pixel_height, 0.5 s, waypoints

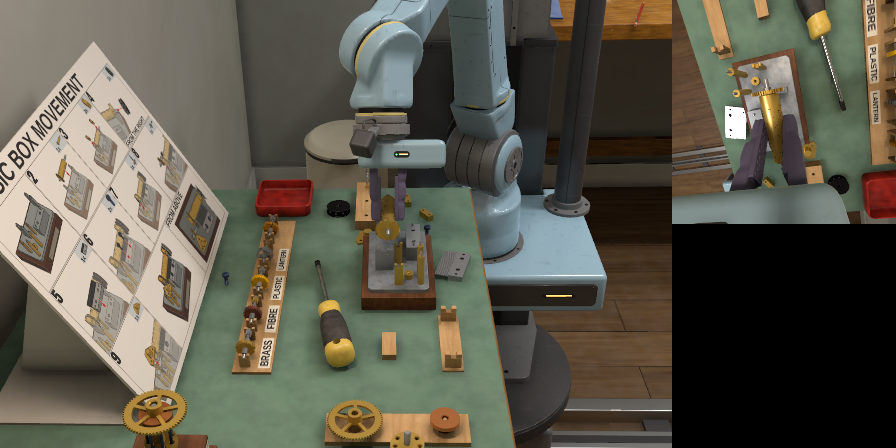R 36 550 925, -3 90 -43, -100 -1 5, 17. Base. Camera 641, -2 52 85, 100 4 0

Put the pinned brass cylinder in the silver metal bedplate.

R376217074500500500494 B500500500
